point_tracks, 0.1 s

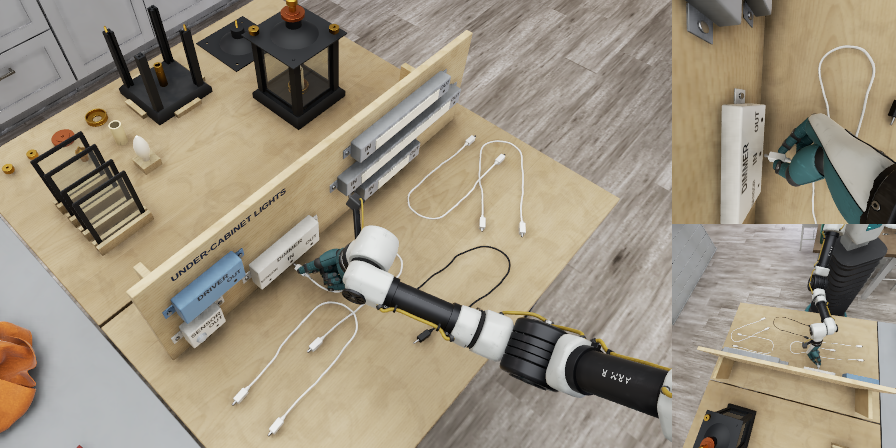R -60 95 1150, -88 25 40, 44 14 89, 1, tips 15 35 124, 16 58 125, 6 45 63, -10 43 56, -22 42 51. Base. Camera 1058, 0 -57 -82
0: (358.0, 255.9, 1.102)
1: (303.4, 268.8, 1.141)
2: (308.4, 269.4, 1.160)
3: (0.015, 0.035, 0.124)
4: (0.016, 0.058, 0.125)
5: (0.006, 0.045, 0.063)
6: (-0.010, 0.043, 0.056)
7: (-0.022, 0.042, 0.051)
base: (0.000, 0.000, 0.000)

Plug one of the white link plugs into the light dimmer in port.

0: (355.6, 253.7, 1.106)
1: (301.2, 266.4, 1.145)
2: (305.9, 267.0, 1.163)
3: (0.016, 0.045, 0.121)
4: (0.017, 0.049, 0.122)
7: (-0.021, 0.041, 0.051)
